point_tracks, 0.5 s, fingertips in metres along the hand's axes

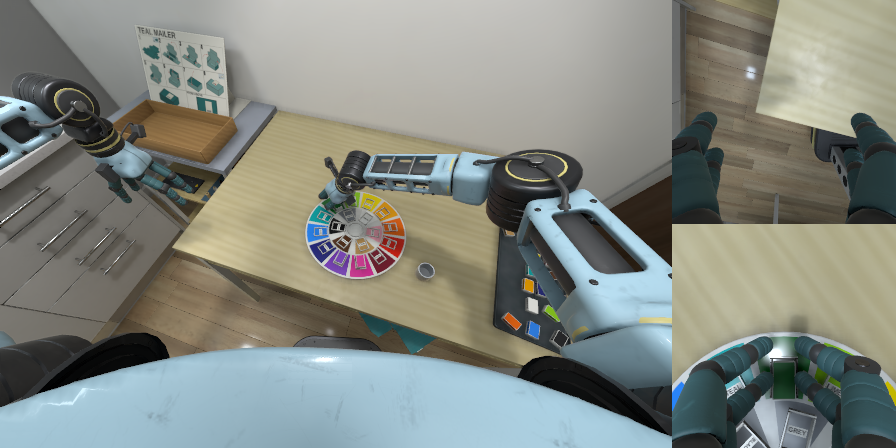R -7 -81 719, -24 18 95, 83 -48 30, 18, tips 19 -17 131, 19 17 131, -19 17 131, -19 -17 131. L -422 -72 529, 0 53 85, 100 4 -3, 112, tips 19 66 131, 19 -66 131, -19 -66 131, -19 66 131. Base. Camera 609, 0 -52 -85
0: (343.0, 184.9, 0.605)
1: (327.8, 200.3, 0.714)
2: (337.5, 195.1, 0.725)
3 thumb: (0.019, -0.017, 0.131)
4 index: (0.019, 0.017, 0.131)
5 middle: (-0.019, 0.017, 0.131)
6 ring: (-0.019, -0.017, 0.131)
10: (113.6, 152.2, 0.427)
11: (183.6, 193.6, 0.528)
12: (129.1, 191.4, 0.531)
13 thumb: (0.019, 0.066, 0.131)
14 index: (0.019, -0.066, 0.131)
15 middle: (-0.019, -0.066, 0.131)
16 ring: (-0.019, 0.066, 0.131)
base: (0.000, 0.000, 0.000)

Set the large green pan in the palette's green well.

0: (342.9, 185.1, 0.605)
1: (326.5, 201.1, 0.713)
2: (339.0, 194.5, 0.727)
3 thumb: (0.019, -0.022, 0.131)
4 index: (0.019, 0.023, 0.131)
5 middle: (-0.019, 0.016, 0.129)
6 ring: (-0.019, -0.016, 0.129)
